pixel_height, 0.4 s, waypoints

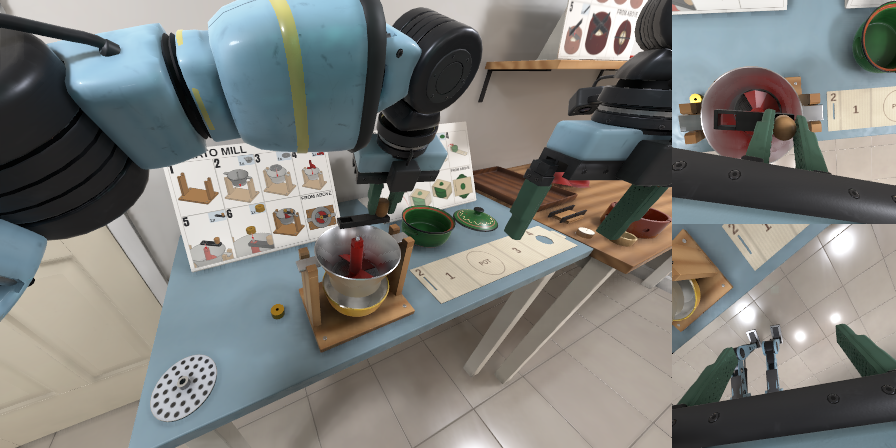R 285 164 233, 0 100 0, 100 0 0, 110. L 77 191 337, -4 94 33, 99 1 11, 22. Head 0 34. Camera 427, 0 56 83, 100 0 0

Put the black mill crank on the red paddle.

R563227263 L389209226501487500478 E500500
